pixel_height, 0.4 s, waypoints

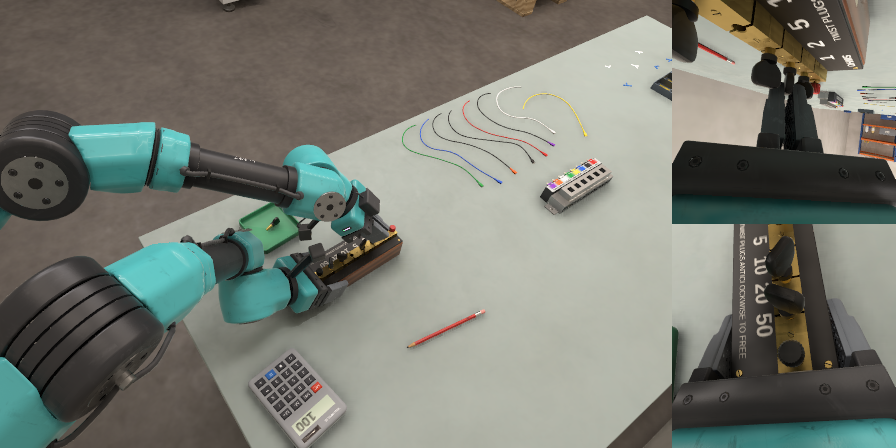R 29 795 492, 71 45 53, 60 0 -80, 70. L 121 724 546, 68 73 -5, 8 0 100, 5. Camera 821, 5 79 61, 100 -6 0

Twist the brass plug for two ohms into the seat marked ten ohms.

R325274026499500501490 L379219136500493500495
